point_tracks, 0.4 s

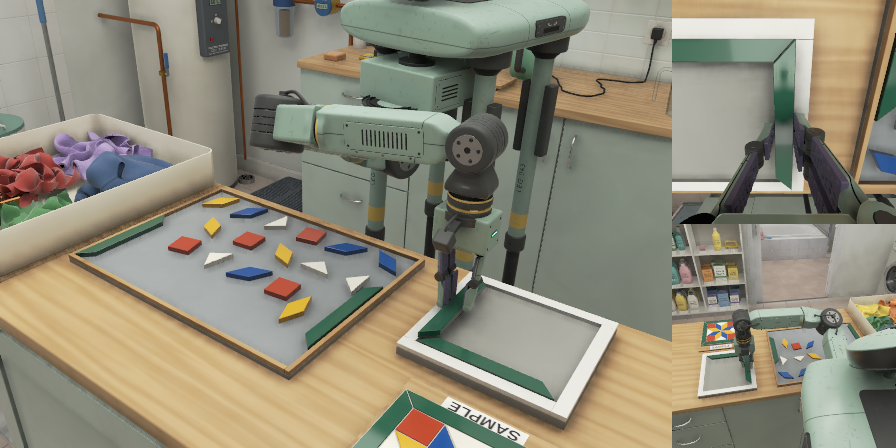R 187 109 939, -1 89 46, -80 -28 53, 23. Base. Camera 576, 1 -89 -46
0: (465.7, 224.6, 0.884)
1: (470.2, 299.2, 0.927)
2: (444.4, 289.5, 0.950)
base: (0.000, 0.000, 0.000)

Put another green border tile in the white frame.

0: (465.2, 228.1, 0.886)
1: (468.5, 302.0, 0.930)
2: (445.1, 293.1, 0.951)
